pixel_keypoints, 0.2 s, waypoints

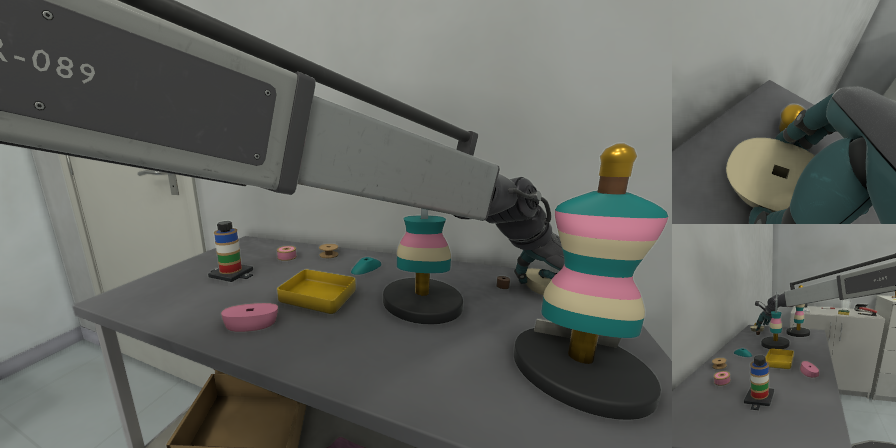R 412 110 607, 12 77 63, 98 2 -21, 53, tips 16 14 122, 23 83 123, 6 81 123, -8 30 72, -17 31 63. Base. Camera 1094, -4 -97 -25

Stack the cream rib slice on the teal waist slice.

R725511499688578496721580502t500516497i500496500m500488497r500499496l501500497 B500499500
